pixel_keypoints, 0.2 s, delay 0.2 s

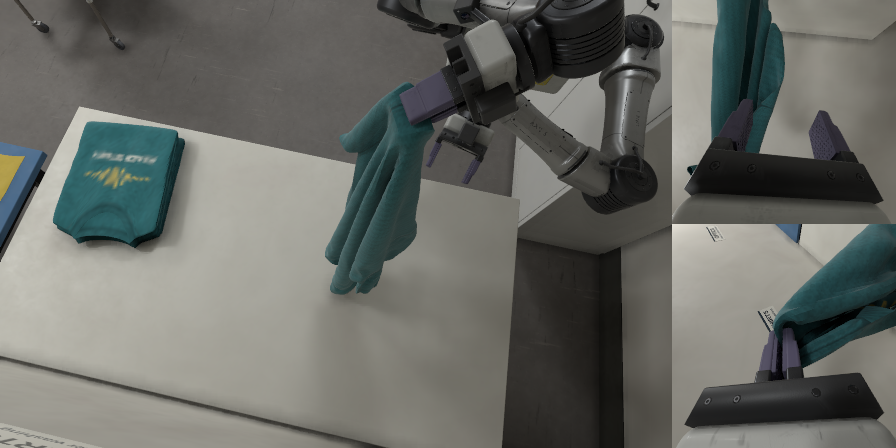R 90 -130 470, -86 37 34, 43 18 89, 3. L 233 -112 867, -42 89 17, 89 44 -12, 70. Base. Camera 1138, 3 -34 -94

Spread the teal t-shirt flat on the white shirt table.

R697277473578323497583337487 L620336491621432492579411488 B500500500
